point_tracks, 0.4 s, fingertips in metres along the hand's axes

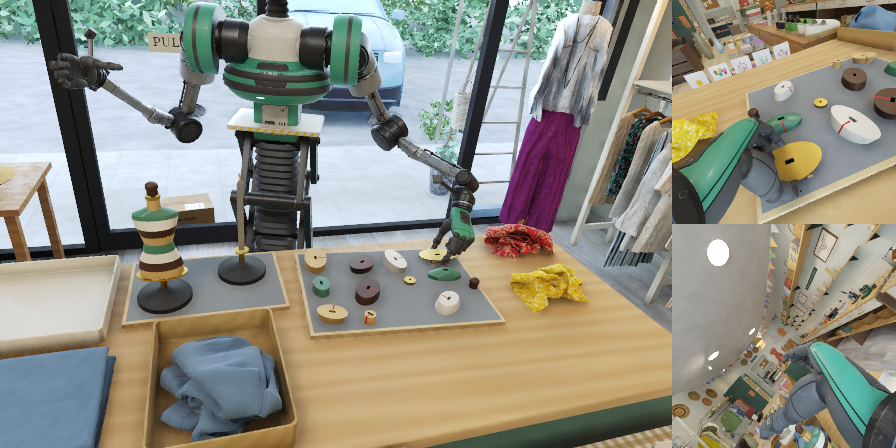R -543 -356 1033, 80 19 -57, -59 13 -80, 96, tips 15 -12 123, 21 106 124, 4 106 125, -13 107 122, -28 104 102. L 289 82 1294, -47 81 35, -19 -48 86, 36, tips 15 -11 124, 15 -79 125, 6 -44 70, -10 -41 63, -21 -40 57. Base. Camera 697, 7 -88 -48
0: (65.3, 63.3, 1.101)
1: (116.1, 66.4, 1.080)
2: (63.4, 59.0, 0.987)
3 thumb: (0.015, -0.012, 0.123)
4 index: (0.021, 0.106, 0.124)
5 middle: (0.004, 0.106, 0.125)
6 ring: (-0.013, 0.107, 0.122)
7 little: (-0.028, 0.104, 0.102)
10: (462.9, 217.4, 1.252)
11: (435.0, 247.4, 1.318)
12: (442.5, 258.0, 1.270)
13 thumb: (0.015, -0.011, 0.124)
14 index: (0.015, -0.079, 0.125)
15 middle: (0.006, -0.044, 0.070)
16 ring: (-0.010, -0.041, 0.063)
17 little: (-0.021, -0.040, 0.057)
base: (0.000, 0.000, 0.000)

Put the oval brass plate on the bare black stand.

0: (65.3, 63.4, 1.101)
1: (116.1, 66.4, 1.079)
2: (63.4, 59.1, 0.987)
10: (463.5, 214.9, 1.248)
11: (436.5, 246.5, 1.308)
12: (442.0, 254.2, 1.273)
13 thumb: (0.016, -0.033, 0.121)
14 index: (0.017, -0.056, 0.121)
15 middle: (0.006, -0.044, 0.065)
16 ring: (-0.010, -0.040, 0.058)
17 little: (-0.021, -0.040, 0.054)
